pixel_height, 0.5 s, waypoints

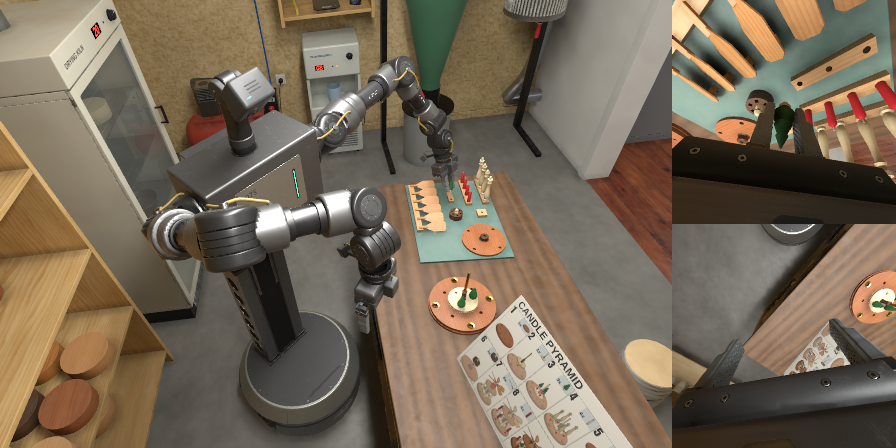R 28 798 530, 0 100 0, 48 0 87, 110. L 368 1117 1289, 24 94 -25, 73 0 68, 24. Base. Camera 1219, -6 71 71, 100 8 0

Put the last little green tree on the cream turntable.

R375305421 L450208101499493500476 B500500500
